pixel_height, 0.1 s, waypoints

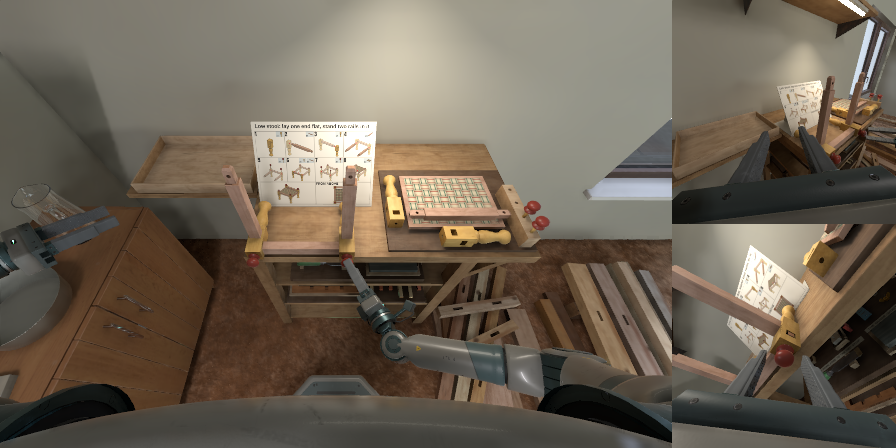R 52 763 373, -40 15 91, 37 93 1, 64. L -556 521 392, 61 24 75, 79 -16 -59, 54. Base. Head 0 54. Camera 794, 0 81 58, 100 0 0

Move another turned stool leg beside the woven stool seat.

R373265068479519527500 L105216273500500500500 B500500500 E498498
